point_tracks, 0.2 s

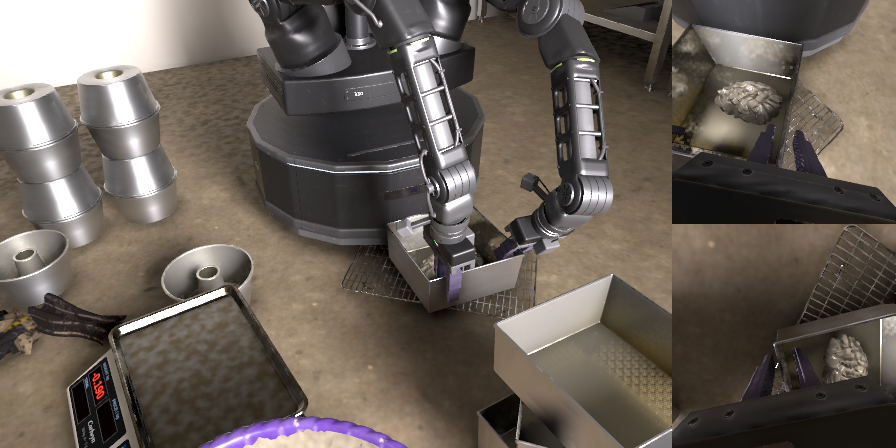R 217 125 1054, 11 76 64, -33 -58 75, 31. L 359 57 1121, -19 40 89, 94 -17 28, 31. Camera 784, -6 -82 -56
0: (447.3, 241.7, 0.977)
1: (452.6, 295.9, 1.035)
2: (439.9, 278.6, 1.073)
10: (538.6, 227.8, 1.013)
11: (518.3, 248.4, 1.128)
12: (497.4, 253.0, 1.114)

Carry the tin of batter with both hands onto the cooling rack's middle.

0: (448.3, 234.3, 0.966)
1: (455.4, 291.8, 1.019)
2: (439.2, 270.2, 1.066)
10: (540.7, 220.0, 1.003)
11: (522.6, 241.1, 1.119)
12: (496.2, 246.7, 1.101)
